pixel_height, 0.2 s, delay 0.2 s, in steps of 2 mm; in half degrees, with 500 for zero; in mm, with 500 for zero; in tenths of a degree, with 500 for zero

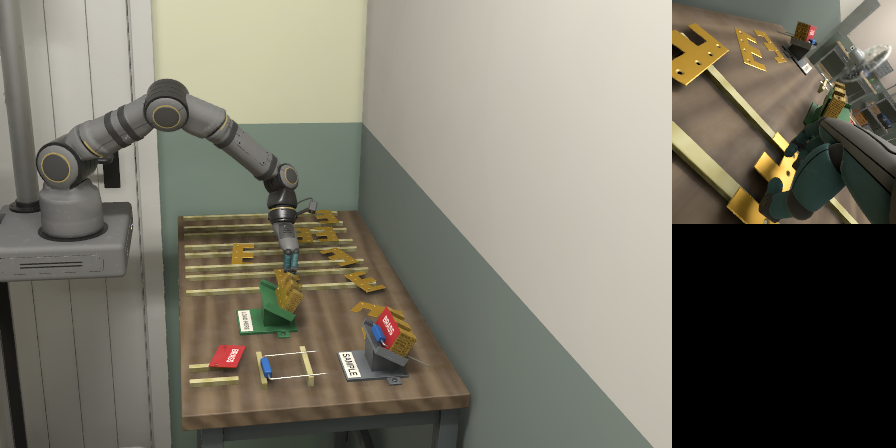R -79 754 1657, -2 100 1, 19 1 -98, 17, tips 14 18 90, 14 60 91, 5 36 63. Base. Camera 1626, 1 36 93, 100 -3 0

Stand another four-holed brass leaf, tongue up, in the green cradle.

R289276432499499500501t500500500i500500500m500500501 B500500500
